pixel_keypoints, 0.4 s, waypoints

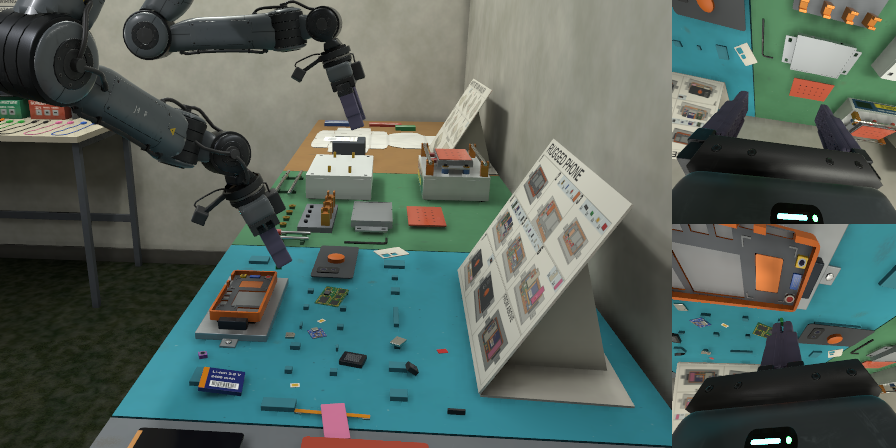R -95 58 1075, 41 83 37, -29 -27 92, 3. L 46 -226 1331, 34 90 27, 7 -31 95, 94. Base. Camera 458, 1 -95 -31

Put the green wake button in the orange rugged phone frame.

R395470457422556487410551481 L502262500521337500519349500 B500500500
